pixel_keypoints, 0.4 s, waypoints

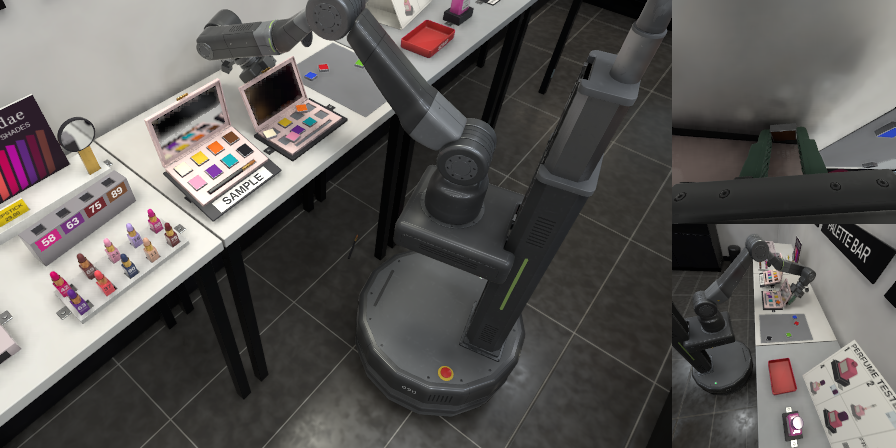R -149 -349 1366, 60 64 49, 28 -73 62, 28. Camera 1708, 1 -64 -77

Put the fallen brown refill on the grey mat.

R444226533469284534473273530
